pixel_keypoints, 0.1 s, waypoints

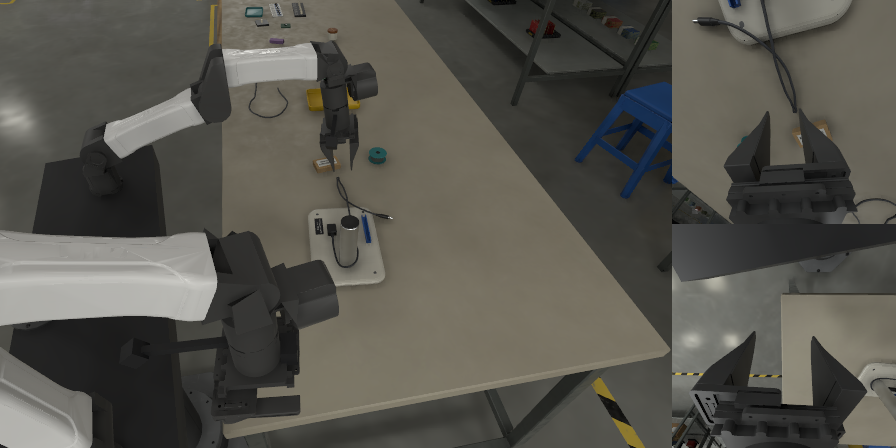R -141 223 564, -3 71 70, -9 -70 71, 75. L 15 -140 1011, 12 70 70, -99 8 9, 39. Camera 694, 2 -69 -72

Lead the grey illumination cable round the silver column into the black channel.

R380677500393800500398697500 L500348478496416478517415472
